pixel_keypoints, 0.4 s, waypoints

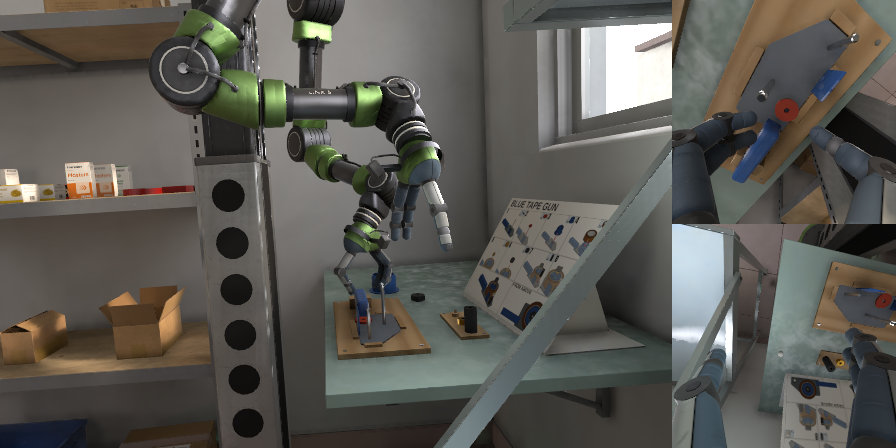R 139 20 701, 6 99 10, -31 -7 95, 126, tips 0 -75 146, 12 74 147, -12 74 147. L 66 147 972, 6 99 10, -86 10 -49, 54, tips 0 36 136, 12 -35 137, -12 -35 138. Base. Camera 338, -6 -99 -10

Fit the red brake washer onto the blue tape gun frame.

R580407500607524500563511500 L522537507512617515538611500t500498497i500503496m500502496 B500500500
